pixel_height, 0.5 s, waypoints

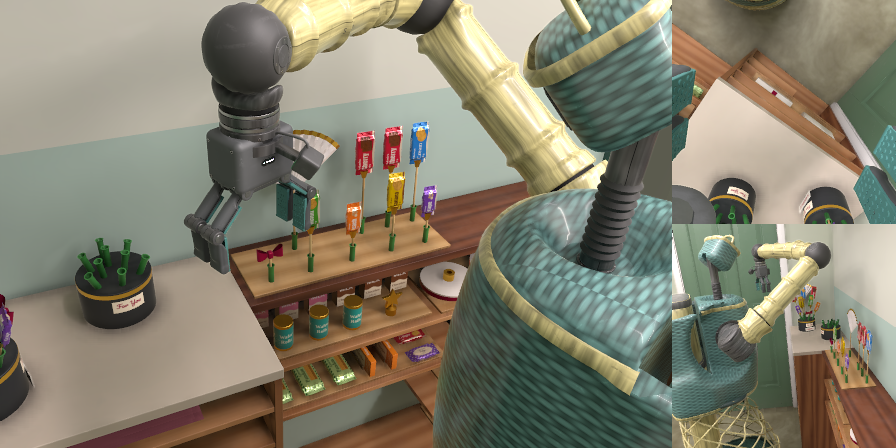R -81 430 618, 0 100 0, -68 0 -73, 112. Camera 815, 2 54 84, 100 -4 0

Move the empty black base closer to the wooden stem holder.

R174232305503530505495
